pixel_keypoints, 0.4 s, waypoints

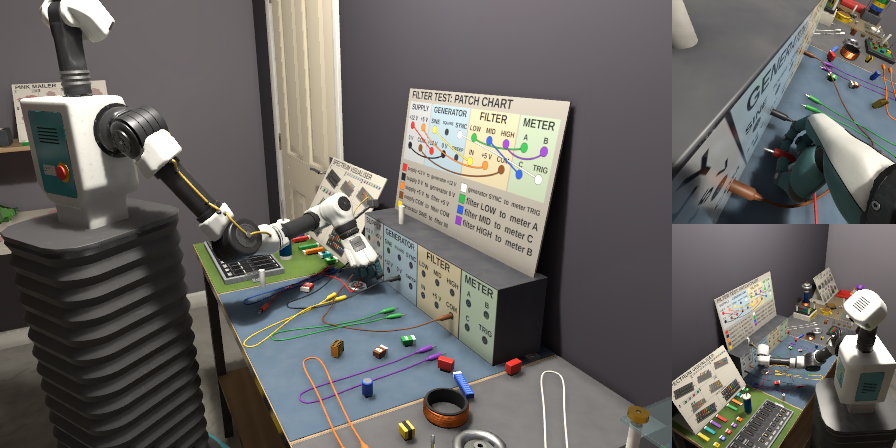R 106 150 1437, 25 79 56, 40 44 -80, 1, tips 18 34 106, 21 55 108, 7 45 62, -10 43 56, -22 42 51. Base. Camera 637, -3 -95 -32

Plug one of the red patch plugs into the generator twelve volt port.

R528530499536576497538579502t501507496i500491494m500500500r500500500l500500500 B500500500
